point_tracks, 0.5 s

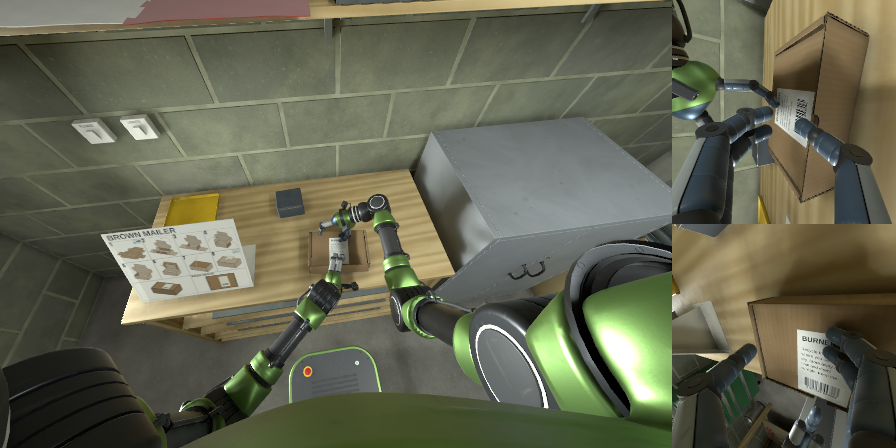R -24 42 929, -49 50 71, 87 22 44, 74, tips 0 -39 145, 12 53 148, -12 51 148. L 12 140 869, 19 -54 82, 2 84 54, 24, tips 0 21 145, 12 -20 146, -12 -20 147. Base. Head -9 57. Camera 925, 0 -55 -84
0: (344.7, 217.9, 0.844)
1: (318.1, 231.1, 0.908)
2: (339.2, 235.9, 0.950)
3: (0.000, -0.039, 0.145)
4: (0.012, 0.053, 0.148)
5: (-0.012, 0.051, 0.148)
10: (331.5, 285.4, 0.770)
11: (338.2, 265.3, 0.881)
12: (338.1, 256.4, 0.857)
13: (0.000, 0.021, 0.145)
14: (0.012, -0.020, 0.146)
15: (-0.012, -0.020, 0.147)
base: (0.000, 0.000, 0.000)
head: (-0.151, 0.991)

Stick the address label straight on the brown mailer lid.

0: (345.3, 223.4, 0.855)
1: (320.2, 236.3, 0.921)
2: (338.3, 240.4, 0.958)
4: (0.012, 0.042, 0.147)
5: (-0.012, 0.039, 0.147)
10: (332.2, 297.9, 0.808)
11: (338.5, 269.4, 0.896)
12: (338.9, 264.0, 0.861)
13: (0.000, 0.020, 0.146)
15: (-0.012, -0.021, 0.146)
head: (-0.149, 0.991)
